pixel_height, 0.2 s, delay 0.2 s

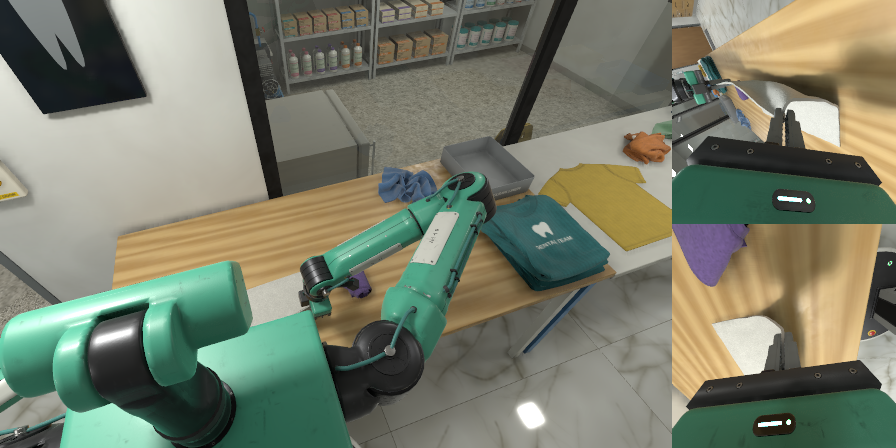R -78 883 482, -10 99 14, 30 16 -94, 3. L -452 852 360, 71 64 30, -70 70 16, 5. Base. Camera 990, -2 74 67, 100 2 0

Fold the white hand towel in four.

R314306106497500499501 L163345137499500501502 B500500500
